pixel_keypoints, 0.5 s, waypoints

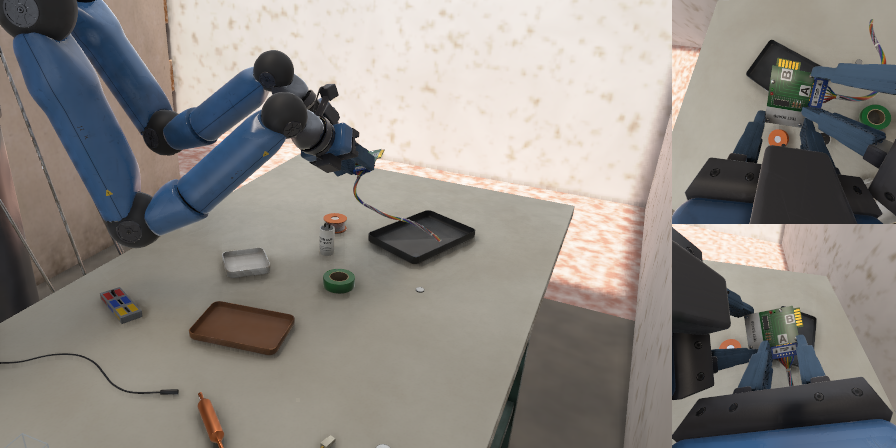R 45 -115 1153, 58 28 77, 82 -13 -57, 34. L 18 -128 1206, 60 70 40, -34 67 -66, 50. Base. Camera 585, 2 -90 -43

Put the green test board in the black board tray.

R485371501518411492526407508 L471333499503415502512389497 B500500500
